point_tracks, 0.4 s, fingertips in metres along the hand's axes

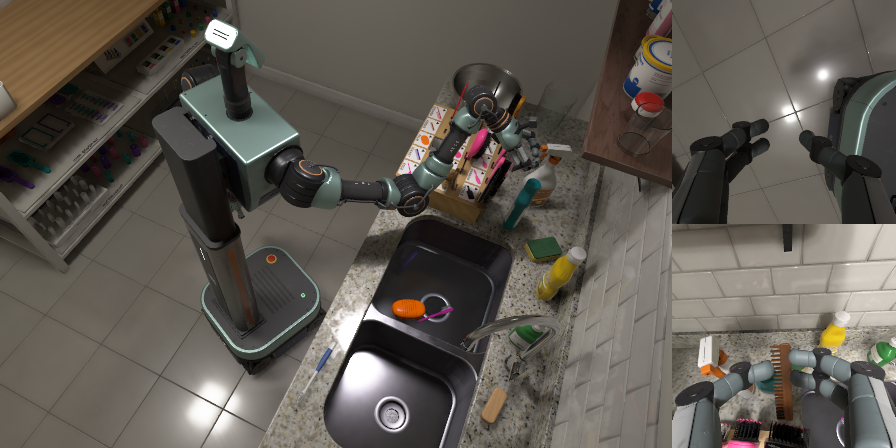R 538 -170 1273, 73 59 33, -39 77 -51, 14, tips 0 -18 131, 12 13 131, -12 13 131. L -457 -55 2177, -7 41 91, 62 73 -29, 32, tips 0 25 145, 12 -24 147, -12 -23 146. Base. Camera 2193, 4 -55 -84
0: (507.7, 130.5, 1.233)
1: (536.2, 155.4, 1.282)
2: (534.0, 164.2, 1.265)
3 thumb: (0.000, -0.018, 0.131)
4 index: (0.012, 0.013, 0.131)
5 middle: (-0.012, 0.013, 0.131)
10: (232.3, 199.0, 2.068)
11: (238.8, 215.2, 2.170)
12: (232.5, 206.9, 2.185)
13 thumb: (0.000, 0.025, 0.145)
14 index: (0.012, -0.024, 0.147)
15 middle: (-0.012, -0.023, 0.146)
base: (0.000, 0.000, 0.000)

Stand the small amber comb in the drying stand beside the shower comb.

0: (506.5, 128.8, 1.234)
1: (534.7, 155.5, 1.278)
2: (533.4, 160.7, 1.268)
3 thumb: (0.000, -0.009, 0.125)
4 index: (0.012, 0.005, 0.127)
5 middle: (-0.012, 0.005, 0.127)
10: (232.1, 199.0, 2.071)
11: (238.6, 215.1, 2.172)
12: (232.3, 206.9, 2.187)
15 middle: (-0.012, -0.024, 0.146)
base: (0.012, 0.081, 0.202)
